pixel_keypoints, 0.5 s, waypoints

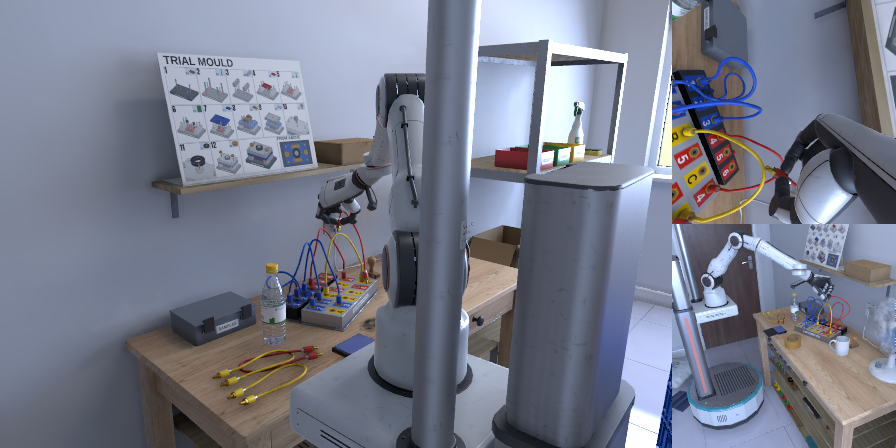R 10 -3 1576, 9 60 79, -99 -4 14, 0, tips 25 52 155, 26 80 156, 9 64 88, -15 62 79, -32 59 72. Base. Camera 641, 0 -97 -25

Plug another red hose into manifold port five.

R499475540501502545495503543t503530481i506472481m500500500r500500499l501500500
